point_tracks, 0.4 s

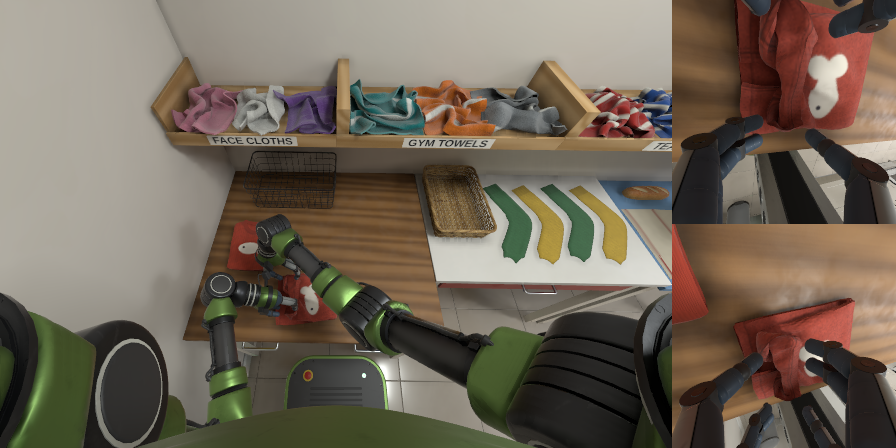R -166 176 877, 32 64 70, 95 -23 -23, 46, tips 0 -32 146, 12 31 147, -12 31 146. L -163 271 816, 33 52 79, 94 -22 -25, 46, tips 0 32 145, 12 -31 147, -12 -31 146. Base. Head 0 57. Camera 1680, 0 -54 -84
0: (269.0, 254.9, 0.794)
1: (278.0, 276.0, 0.885)
2: (295.3, 272.5, 0.870)
3: (0.000, -0.032, 0.146)
4: (0.012, 0.031, 0.147)
5: (-0.012, 0.031, 0.146)
10: (263.2, 297.0, 0.721)
11: (293.2, 306.4, 0.808)
12: (274.8, 309.2, 0.824)
13: (0.000, 0.032, 0.145)
14: (0.012, -0.031, 0.147)
15: (-0.012, -0.031, 0.146)
base: (0.000, 0.000, 0.000)
head: (0.000, 0.999)

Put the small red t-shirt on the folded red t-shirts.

0: (281.9, 250.7, 0.778)
1: (285.0, 272.7, 0.869)
2: (303.5, 267.1, 0.868)
3: (0.000, -0.032, 0.145)
10: (278.0, 296.5, 0.701)
11: (302.4, 304.4, 0.800)
12: (282.3, 308.0, 0.806)
head: (0.000, 0.998)
